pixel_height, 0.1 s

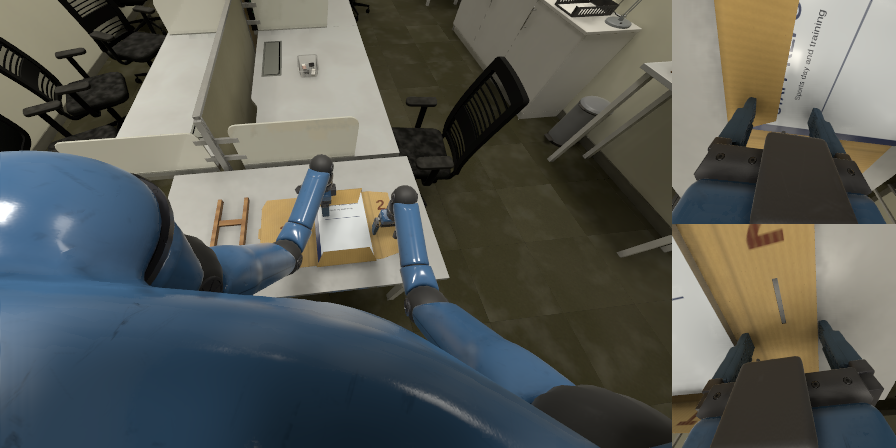R 202 794 396, -4 100 0, 99 4 11, 94. L -46 777 500, 0 100 -3, 11 -3 -99, 76. Base. Camera 809, 0 88 47, 100 0 0

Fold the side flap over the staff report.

R385228019500500500500 L324205026498500500501 B500500500
